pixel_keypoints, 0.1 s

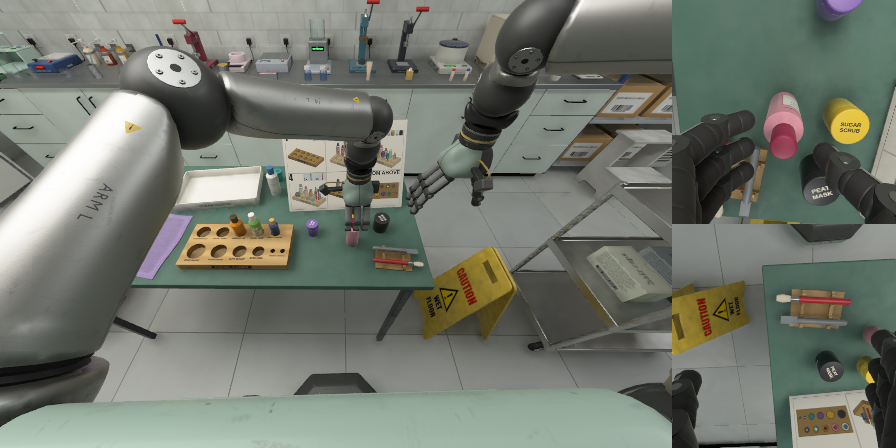R 249 -53 512, 0 64 77, -100 2 -2, 126, tips 0 -75 145, 23 74 147, 0 74 147, -23 74 147. L 54 -18 652, 0 64 77, -3 -77 64, 45, tips 0 32 145, 23 -31 147, 0 -31 147, -23 -31 147. Base. Camera 614, 0 -64 -77

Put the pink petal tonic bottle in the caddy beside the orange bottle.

R630395500638463500575465500 L521446513517479515518507507t500500500i500500500m500499500r500500500
